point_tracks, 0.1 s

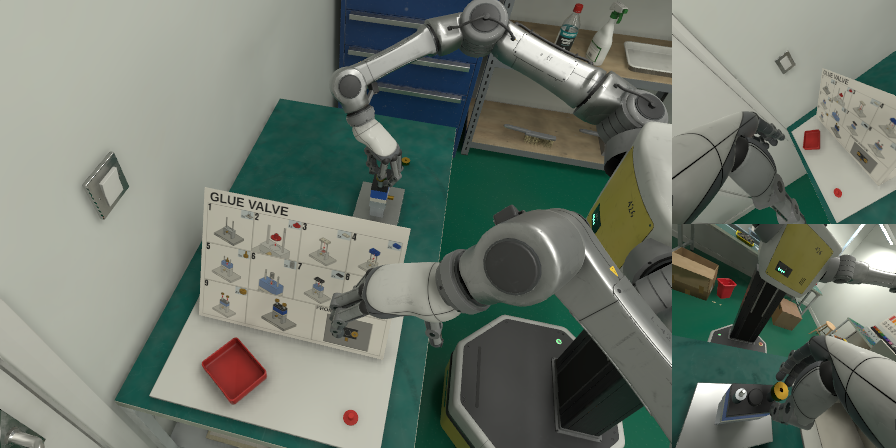R 110 -121 1150, -2 64 77, 72 54 -43, 32, tips 15 26 134, 26 74 136, 7 75 135, -10 43 71. L 70 129 612, -2 64 77, 97 19 -14, 104, tips 9 10 133, 25 -112 135, 7 -113 135, -11 -113 131. Base. Camera 963, 2 -64 -77
0: (385.2, 134.5, 1.058)
1: (372.0, 167.9, 1.162)
2: (388.3, 178.6, 1.139)
3: (0.015, 0.026, 0.134)
4: (0.026, 0.074, 0.136)
5: (0.007, 0.075, 0.135)
6: (-0.010, 0.043, 0.071)
10: (400.4, 269.9, 0.520)
11: (437.0, 332.8, 0.604)
12: (342.5, 312.1, 0.621)
13: (0.009, 0.010, 0.133)
14: (0.025, -0.112, 0.135)
15: (0.007, -0.113, 0.135)
16: (-0.011, -0.113, 0.131)
base: (0.000, 0.000, 0.000)

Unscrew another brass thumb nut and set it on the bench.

0: (385.5, 134.1, 1.059)
1: (373.7, 168.7, 1.160)
2: (386.9, 177.3, 1.142)
3: (0.016, 0.031, 0.134)
4: (0.026, 0.068, 0.136)
5: (0.007, 0.070, 0.135)
10: (401.0, 269.0, 0.521)
11: (437.4, 332.1, 0.604)
12: (343.0, 311.4, 0.621)
